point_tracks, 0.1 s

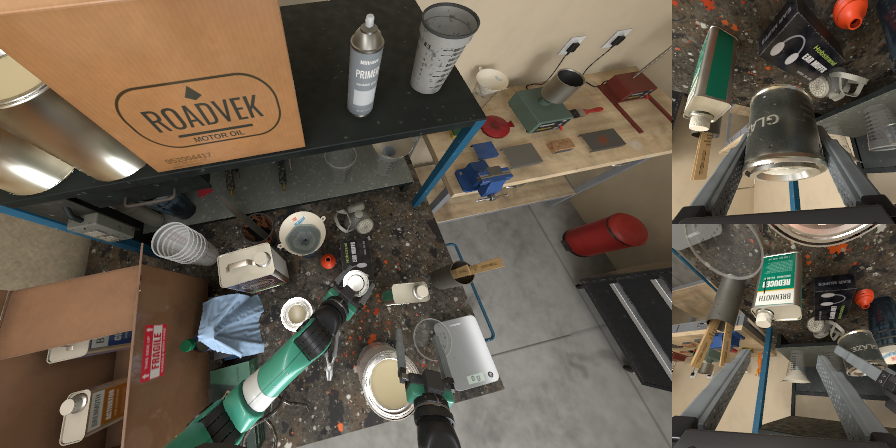R 202 283 555, 14 -47 87, -98 -16 7, 80. L 71 162 666, 49 -31 82, -77 -59 24, 71. Base. Head 10 69. Camera 943, 0 -36 -93
0: (427.4, 391.5, 0.450)
1: (437.0, 341.1, 0.551)
2: (396.2, 333.1, 0.558)
10: (340.0, 301.5, 0.568)
11: (346.8, 267.7, 0.677)
12: (371.3, 287.4, 0.655)
base: (0.000, 0.000, 0.000)
head: (0.174, 1.200)

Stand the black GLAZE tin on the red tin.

0: (427.6, 391.7, 0.450)
1: (437.1, 341.1, 0.551)
2: (396.4, 333.2, 0.558)
10: (340.3, 301.6, 0.567)
11: (348.3, 268.7, 0.675)
12: (370.2, 286.2, 0.656)
base: (-0.062, -0.007, 0.118)
